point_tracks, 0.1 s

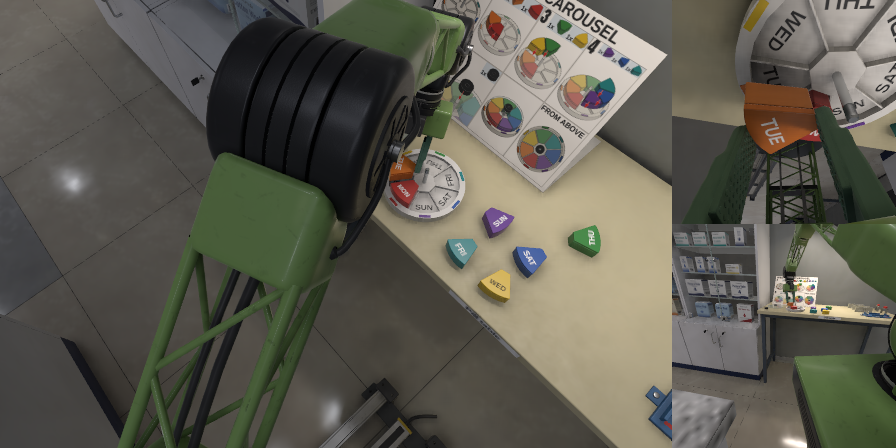R 130 -113 868, -13 73 67, 96 27 -10, 47. Base. Camera 1596, -3 -44 -90
0: (417.9, 109.1, 0.788)
1: (385.4, 160.4, 0.872)
2: (418.7, 169.2, 0.865)
base: (0.000, 0.000, 0.000)

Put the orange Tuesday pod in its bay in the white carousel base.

0: (418.5, 114.9, 0.800)
1: (386.6, 164.6, 0.883)
2: (416.4, 173.0, 0.878)
